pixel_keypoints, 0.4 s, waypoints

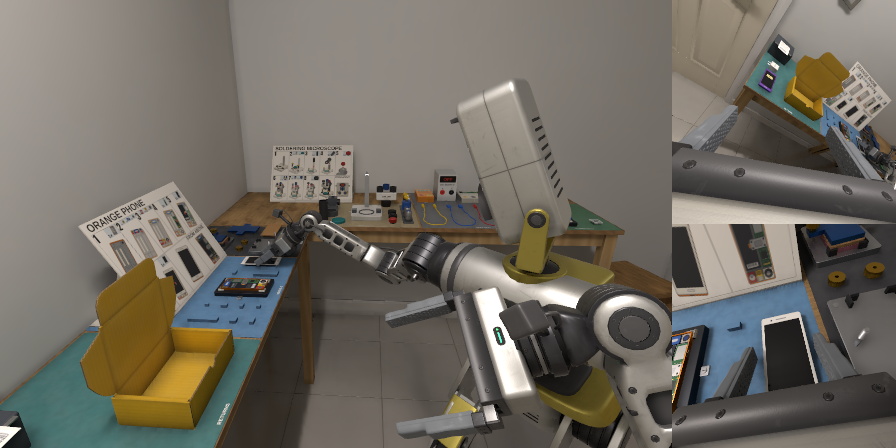R -242 106 1230, -79 55 28, 9 -35 93, 71. L 74 157 408, -88 34 35, 0 -71 70, 110. Camera 1322, -2 -94 -34

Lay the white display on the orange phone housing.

R453518500423555506429540495 L680676500
